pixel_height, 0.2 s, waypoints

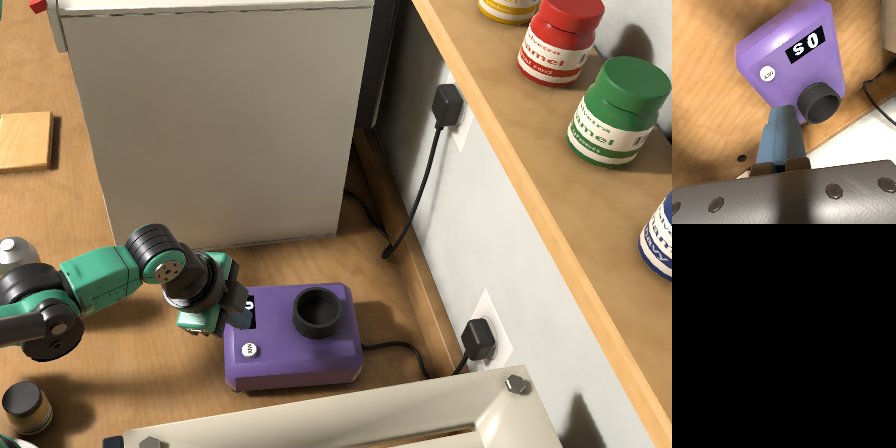R -42 610 384, 37 90 24, 14 -31 94, 0. Camera 764, 8 75 65, 99 -10 0

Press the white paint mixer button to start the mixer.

R248327124476475490500
